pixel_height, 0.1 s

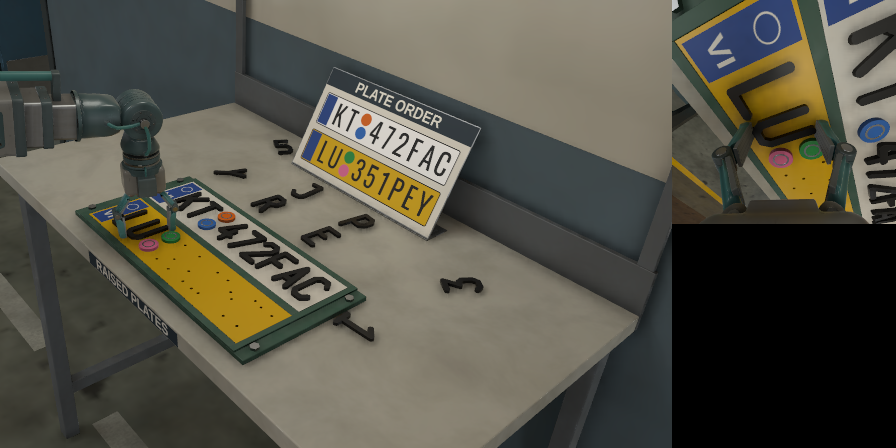R -302 697 1114, 0 100 0, 92 0 39, 77. Camera 710, 4 51 86, 100 -7 0

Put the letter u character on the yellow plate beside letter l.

R146228012500500500515
